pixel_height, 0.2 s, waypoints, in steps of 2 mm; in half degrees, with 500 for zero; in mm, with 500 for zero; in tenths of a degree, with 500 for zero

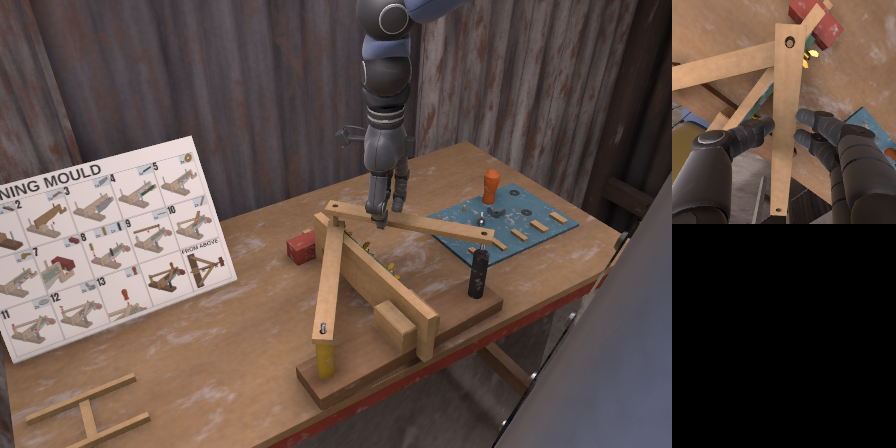R 73 591 846, 2 100 0, 35 -1 94, 25, tips 0 -24 176, 15 24 178, -15 24 178. Base. Camera 1593, -2 59 81, 100 3 0

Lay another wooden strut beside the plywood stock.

R384213498500500500485t500525489i500480493m500478492 B500500500
